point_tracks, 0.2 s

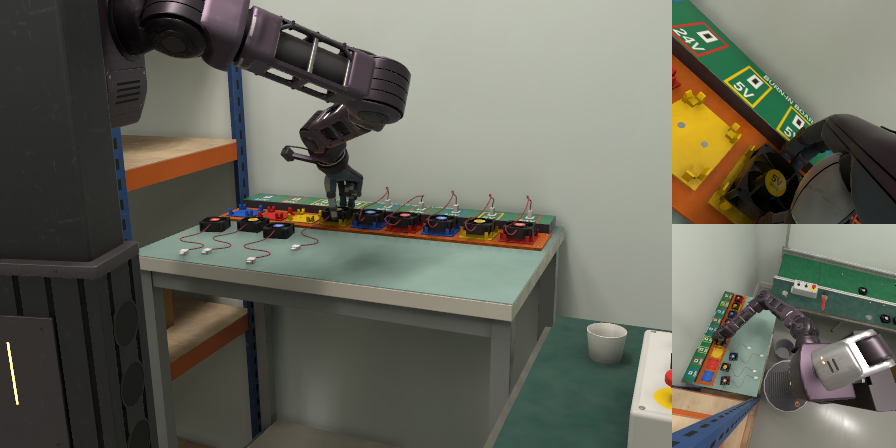R 8 -27 1481, 4 96 26, 42 -25 87, 43, tips 11 11 104, 19 66 105, 4 66 105, -9 36 47, -18 35 43. Base. Camera 379, -3 -97 -25
0: (336.8, 151.8, 1.449)
1: (332.3, 213.7, 1.453)
2: (345.2, 206.3, 1.508)
3: (0.011, 0.011, 0.104)
4: (0.019, 0.066, 0.105)
5: (0.004, 0.066, 0.105)
6: (-0.009, 0.036, 0.047)
7: (-0.018, 0.035, 0.043)
base: (0.000, 0.000, 0.000)

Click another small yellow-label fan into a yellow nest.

0: (337.6, 160.6, 1.453)
1: (334.5, 221.5, 1.462)
2: (344.4, 216.0, 1.504)
3: (0.018, 0.060, 0.083)
4: (0.017, 0.039, 0.098)
5: (0.004, 0.040, 0.096)
6: (-0.009, 0.037, 0.046)
